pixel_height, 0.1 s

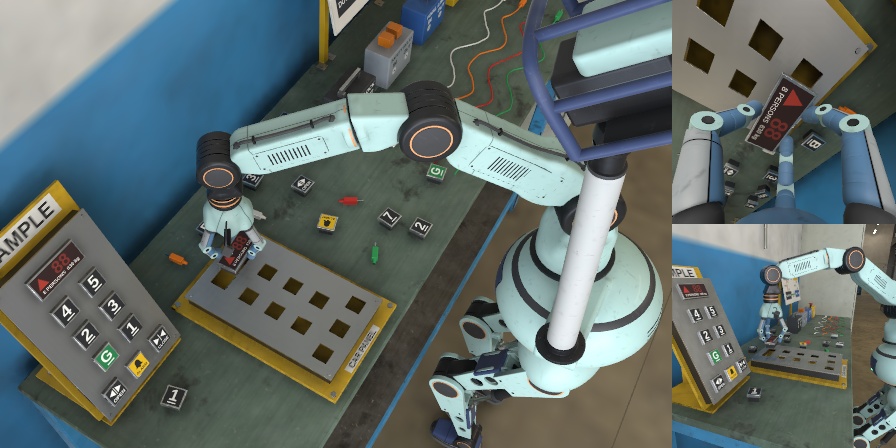R -169 1172 783, 2 100 -1, -90 2 43, 46, tips 0 -36 147, 23 17 145, -23 17 145. Base. Camera 1263, 2 81 58, 100 -2 0

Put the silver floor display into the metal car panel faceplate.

R224252089500509501486t500513496i493492497m507493497
